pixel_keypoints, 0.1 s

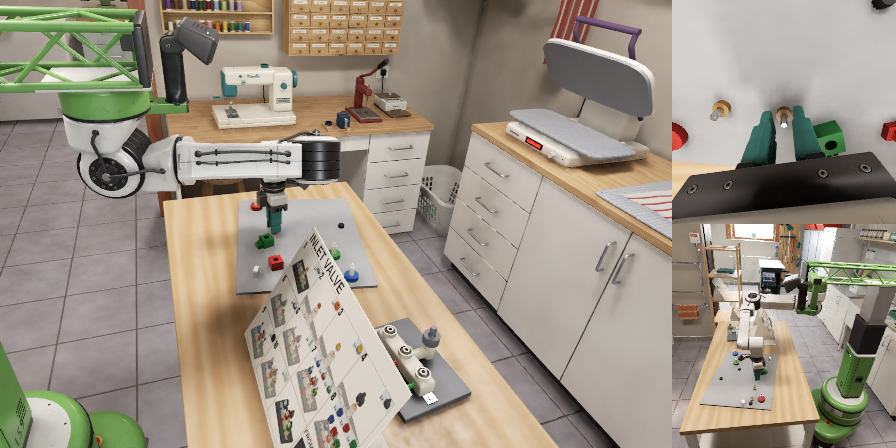R -182 5 1350, -7 84 53, 44 50 -74, 23. Base. Camera 769, 7 -84 -53

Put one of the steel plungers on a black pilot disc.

R437447500436499494439504506 B500500500
